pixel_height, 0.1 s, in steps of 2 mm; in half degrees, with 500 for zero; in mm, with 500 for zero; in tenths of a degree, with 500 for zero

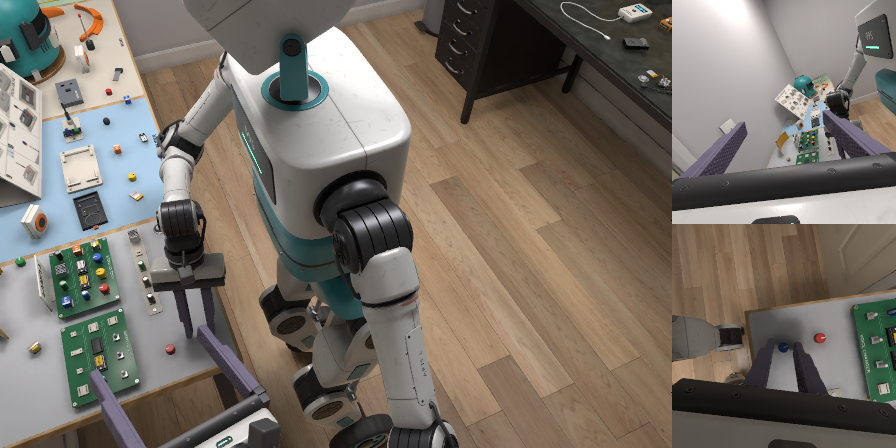R -251 1007 529, 4 94 -34, -99 0 -12, 32. L -209 643 297, -65 7 76, 74 32 60, 128. Base. Camera 1814, 2 78 62, 100 -2 0

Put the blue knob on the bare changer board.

R200330399 L154358586500500500500 B500500500
